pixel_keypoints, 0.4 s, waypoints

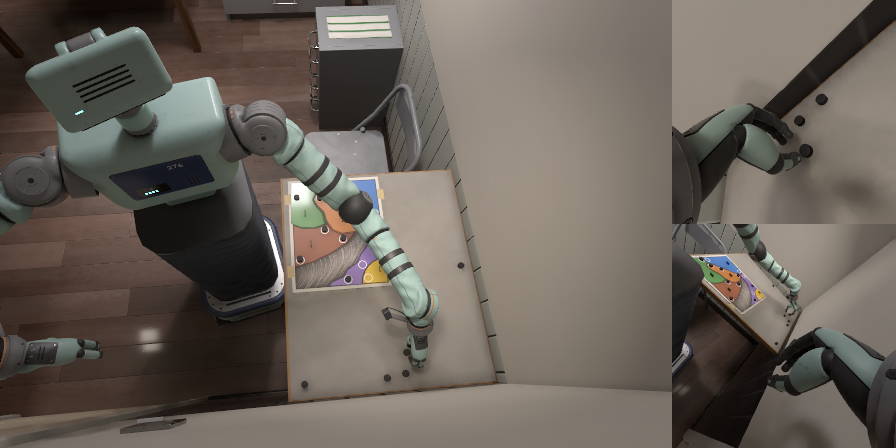R -470 239 721, -4 36 93, 100 -2 5, 15, tips 13 25 105, 18 53 105, 3 54 105. L 206 348 1051, -4 39 92, -23 -90 37, 20, tips 13 -24 104, 20 -57 105, 6 -57 105. Base. Camera 1137, 4 -36 -93

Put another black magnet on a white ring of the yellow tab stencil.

R208682500242688500259687500t500501500m500500500 L584682500571674501576701499t500505501i500499500m500497501 B500500500
